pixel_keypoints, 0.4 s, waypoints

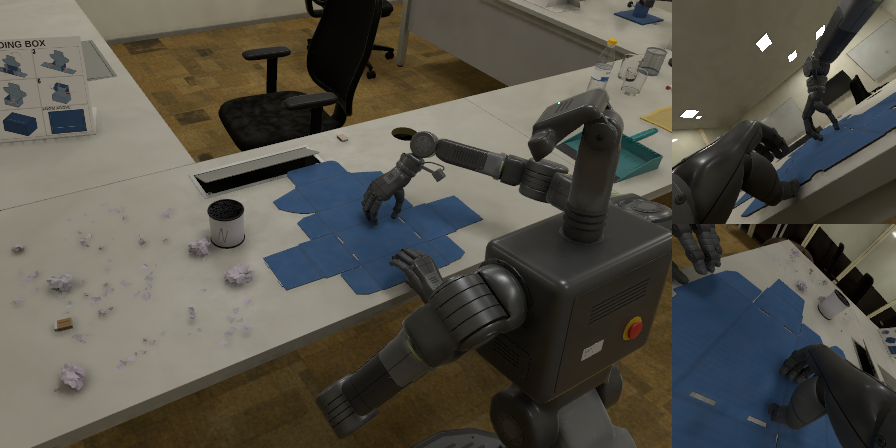R 131 -19 1576, -6 78 62, -90 23 -37, 44, tips 15 18 124, 21 77 125, 4 77 125, -12 77 122, -28 79 109. L 169 107 1389, -45 -1 89, 24 96 13, 39, tips 15 -18 125, 21 -73 125, 4 -72 125, -12 -73 122, -28 -75 109. Base. Camera 963, 6 -79 -61

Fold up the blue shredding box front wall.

R552440506555492503540498507t502505500i500499501m500499501r500500500l500500500 L601579500571576499568548496t501499500m500500500r500500500l500500500 B500500500
